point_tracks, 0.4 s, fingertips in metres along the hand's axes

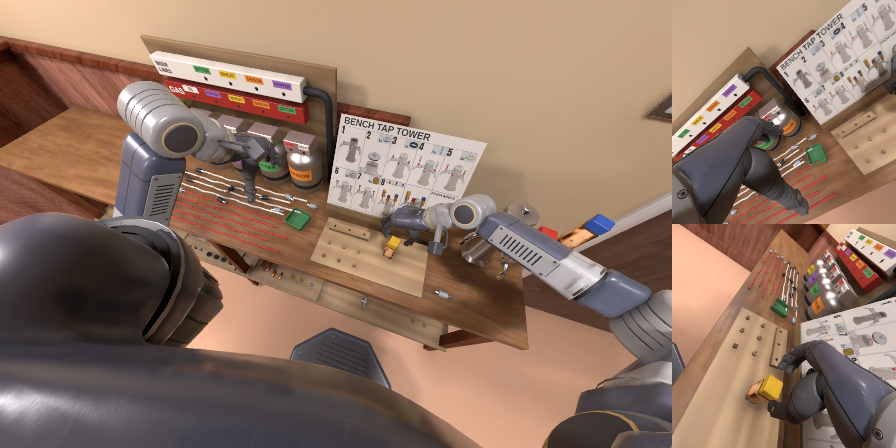R 183 40 672, 0 53 85, -83 -48 30, 48, tips 15 15 125, 24 78 126, 6 78 125, -10 40 66, -21 39 60. L -161 -103 508, 0 53 85, -33 80 -50, 96, tips 15 12 123, 21 -106 124, 4 -106 125, -13 -107 122, -28 -104 102. Base. Camera 1505, 0 -53 -85
0: (407.1, 213.6, 0.571)
1: (406.5, 242.0, 0.662)
2: (385.9, 230.8, 0.682)
3 thumb: (0.015, 0.015, 0.125)
4 index: (0.024, 0.078, 0.126)
5 middle: (0.006, 0.078, 0.125)
6 ring: (-0.010, 0.040, 0.066)
7 little: (-0.021, 0.039, 0.060)
10: (246.1, 130.9, 0.406)
11: (250.4, 196.5, 0.479)
12: (275.8, 160.8, 0.537)
13 thumb: (0.015, 0.012, 0.123)
14 index: (0.021, -0.106, 0.124)
15 middle: (0.004, -0.106, 0.125)
16 ring: (-0.013, -0.107, 0.122)
17 little: (-0.028, -0.104, 0.102)
base: (0.000, 0.000, 0.000)

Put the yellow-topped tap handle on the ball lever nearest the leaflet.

0: (406.9, 214.5, 0.574)
1: (406.3, 242.6, 0.666)
2: (385.9, 231.3, 0.686)
3 thumb: (0.015, 0.016, 0.125)
5 middle: (0.006, 0.079, 0.125)
10: (246.3, 130.9, 0.406)
11: (250.5, 196.5, 0.478)
12: (275.9, 160.8, 0.537)
